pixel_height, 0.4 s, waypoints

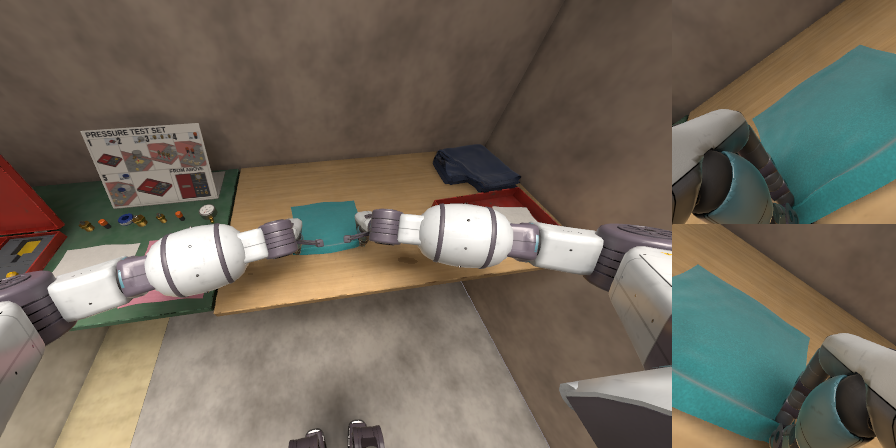R 93 668 481, 0 100 2, -11 -2 99, 0, tips 22 50 154, 24 72 155, 9 56 78. L -135 668 451, -1 100 3, 12 3 -99, 0, tips 21 -47 154, 24 -68 156, 9 -56 79. Base. Camera 699, 0 77 64, 100 0 0

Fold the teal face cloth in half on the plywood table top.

R365247030500500500500t501516494i502486495m500499500 L299254030500500500500t502482493i504519493m500500500 B500500500
